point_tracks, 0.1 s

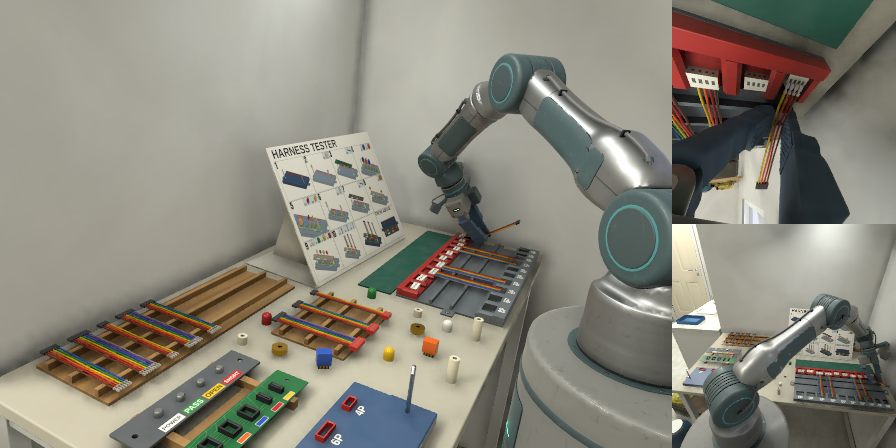R 389 29 1397, 55 78 31, 36 -56 75, 14. Base. Camera 466, 8 -95 -31
0: (460.7, 198.0, 1.359)
1: (481.1, 237.7, 1.384)
2: (483.0, 230.4, 1.409)
base: (0.000, 0.000, 0.000)

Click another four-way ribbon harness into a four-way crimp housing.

0: (461.4, 195.0, 1.352)
1: (482.1, 234.2, 1.380)
2: (483.7, 228.3, 1.400)
